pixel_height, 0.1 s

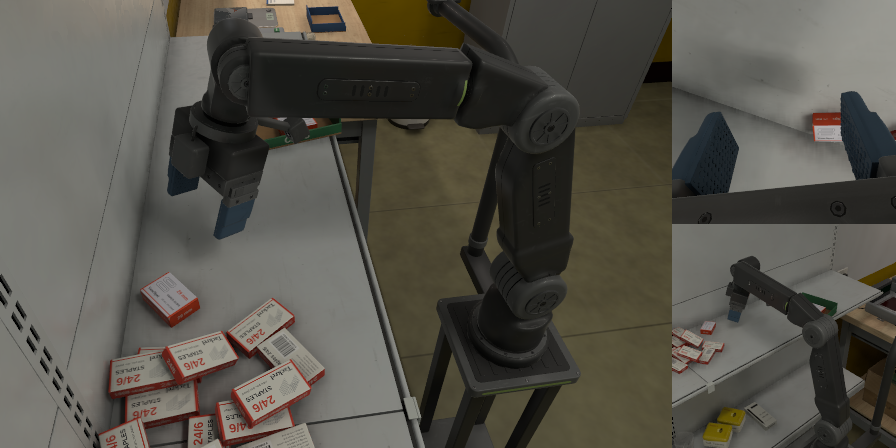R -142 406 473, -29 95 -10, 72 14 -68, 77. Camera 474, 1 68 74, 100 -2 0

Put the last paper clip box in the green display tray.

R187239058486517500500
